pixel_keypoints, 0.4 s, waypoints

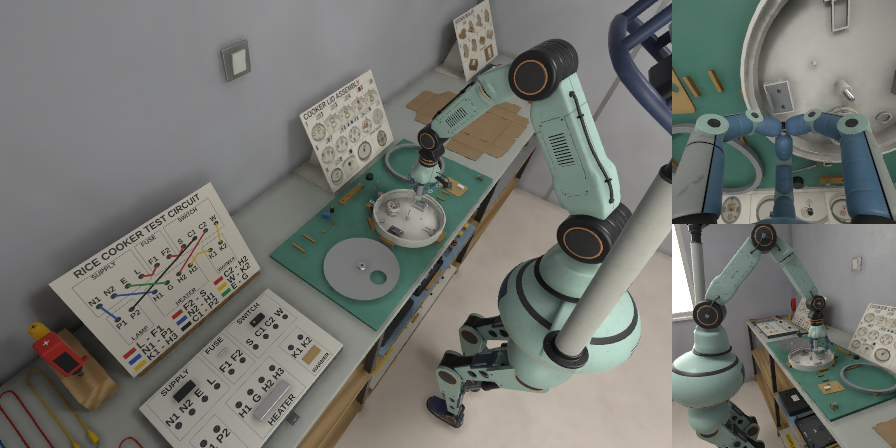R 282 -102 1305, 0 61 79, -99 13 -9, 7, tips 0 -11 132, 10 5 133, -10 6 132. Base. Camera 967, 4 -67 -74

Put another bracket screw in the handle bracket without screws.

R591431519588467517583468518t500500500i499499500m501499500 B500500500
